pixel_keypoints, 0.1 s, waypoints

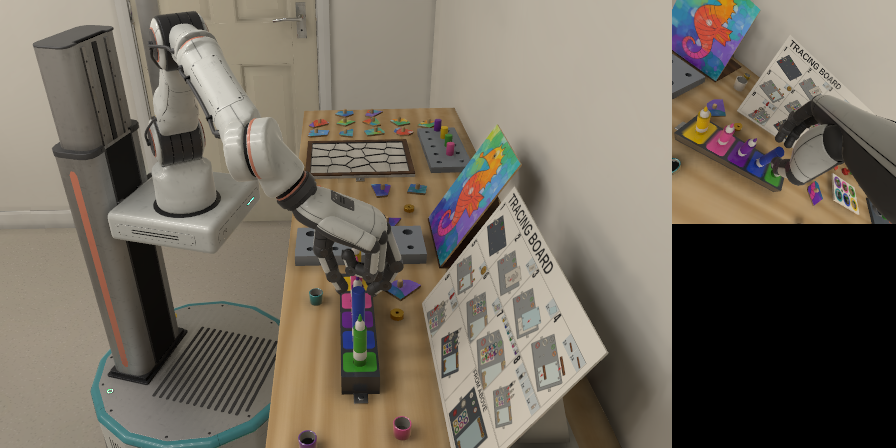R 35 97 1000, 7 86 50, 100 -6 -3, 29, tips 21 42 176, 34 92 178, 9 92 177, -14 56 90, -31 56 82. Base. Camera 766, -2 -86 -52

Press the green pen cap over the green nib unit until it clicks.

R516485496503580496536578496t500500500i500500500m500500500r500500503l500500502 B500500500
